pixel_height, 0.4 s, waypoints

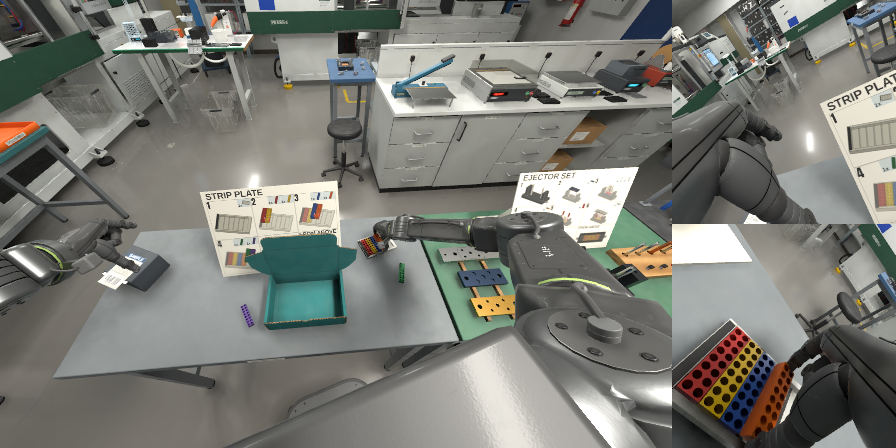R 169 696 502, 6 100 3, -40 0 92, 48, tips 13 -4 104, 12 75 105, 6 38 53, -8 36 47, -18 35 43. L -405 370 253, 11 93 35, 38 29 -88, 59, tips 13 10 103, 13 -86 105, 5 -36 62, -9 -34 56, -18 -33 50. Base. Head -19 50. Camera 725, 0 77 64, 100 0 0

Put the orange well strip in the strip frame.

R379239023500500500485t500516501i502484500m500500500r500500500l500500500 L132244355500500500499t500500500i500497499m500499499r500500499l500500500 B500500500 E500500
